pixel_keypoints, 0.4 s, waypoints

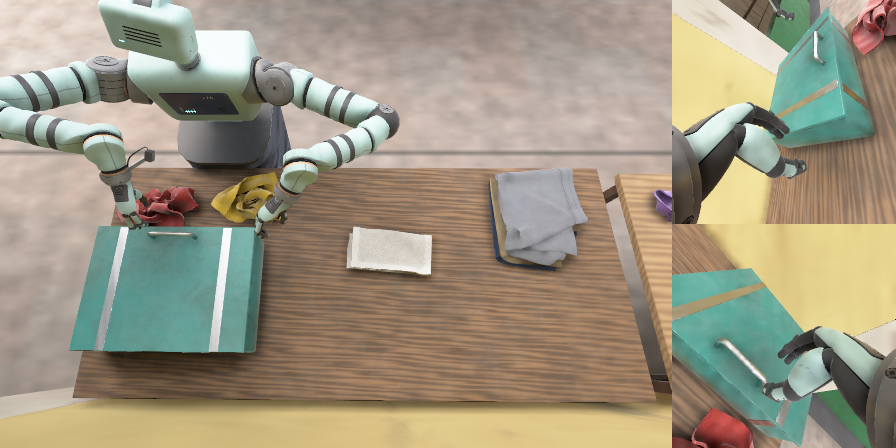R -494 -26 933, 1 33 95, 4 94 -33, 40, tips 13 13 104, 18 65 105, 4 66 105. L -164 7 951, 2 54 84, 81 -50 31, 44, tips 13 -11 104, 17 -67 105, 4 -68 105. Base. Camera 1135, -1 -33 -94

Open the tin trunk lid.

R306484556330494547327522551t500501500i500500500m499500500 L448485459448539437426547414t500500500i500500500m500500500 B500500500
